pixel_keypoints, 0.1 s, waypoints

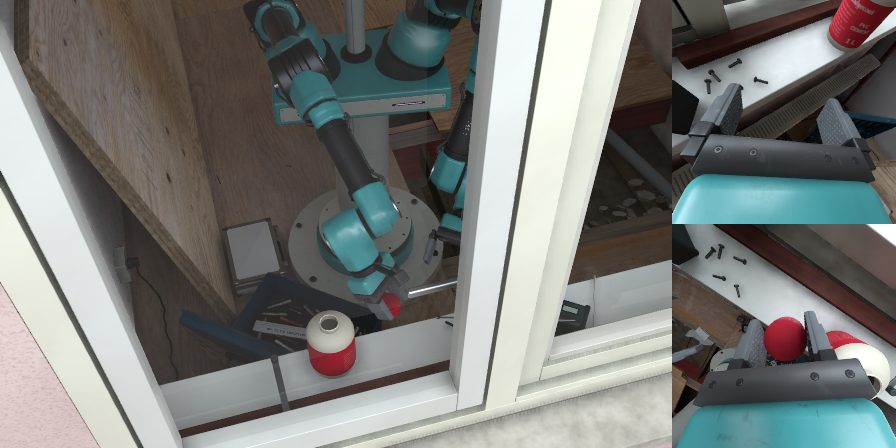R 111 162 1689, 48 76 44, -56 65 -51, 47. L 250 89 1828, -36 91 -19, -90 -29 33, 94. Camera 1549, -6 -65 -76

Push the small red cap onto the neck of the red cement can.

R494548477531597478517628480 L630484500
